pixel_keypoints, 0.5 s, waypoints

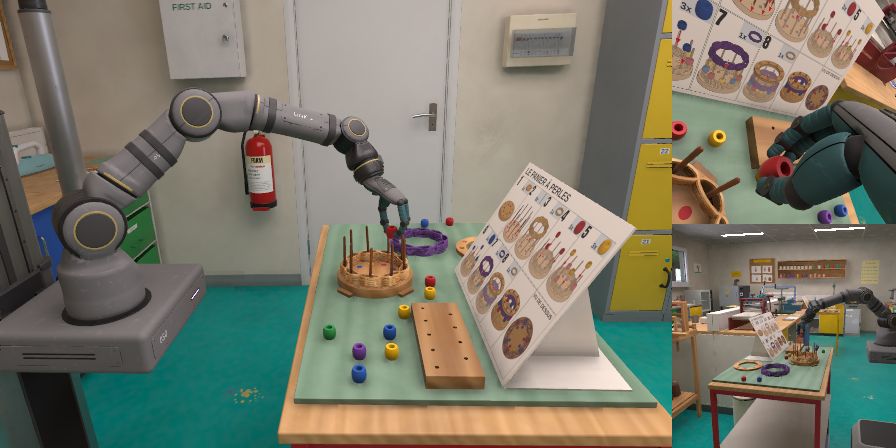R 118 12 948, 3 94 33, 69 22 -69, 17, tips 13 25 105, 20 54 105, 6 55 106. Base. Camera 495, -3 -94 -33

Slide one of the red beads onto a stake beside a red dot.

R555419508550501502559504513t500508498i500499500m499493497 B500500500
